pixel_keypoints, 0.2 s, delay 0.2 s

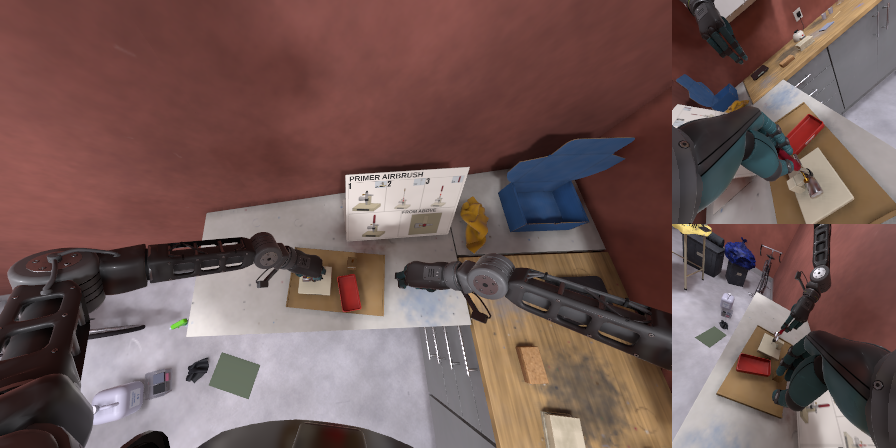R 208 168 684, -1 36 93, -98 -21 7, 21, tips 15 29 124, 23 65 125, 6 65 125, -10 40 66. L -79 165 801, 0 37 93, -99 -11 5, 6, tips 15 -37 124, 23 -58 125, 6 -57 125, -10 -42 56. Base. Head 6 69. Camera 970, 0 -36 -93

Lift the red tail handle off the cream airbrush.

R588578500579591500567587499t500500500i500500500m500500500r500500500 L471564496473576495478574499t501488496i499506498m500505497r500501501 B500500500
